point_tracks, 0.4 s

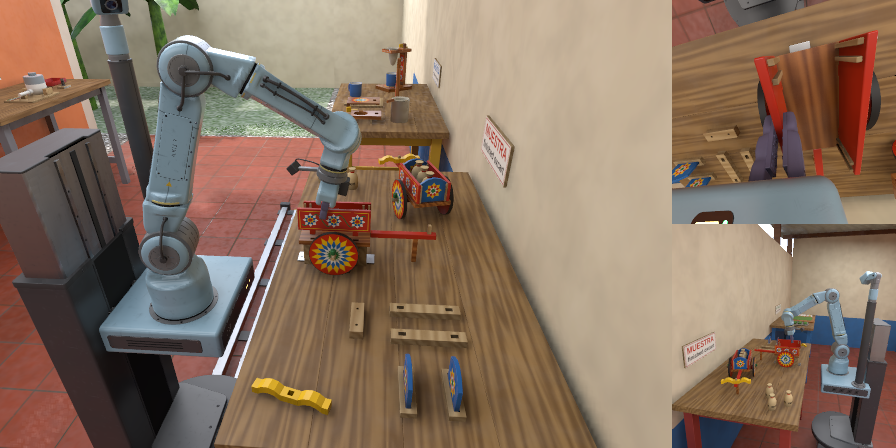R -28 -29 1011, -20 84 50, 9 -50 86, 7. Base. Camera 637, -1 -87 -50
0: (332.9, 164.5, 0.951)
1: (322.4, 213.2, 1.000)
2: (323.6, 207.9, 1.023)
base: (0.000, 0.000, 0.000)

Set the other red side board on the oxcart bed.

0: (332.3, 166.6, 0.952)
1: (322.1, 214.5, 1.004)
2: (323.0, 210.5, 1.021)
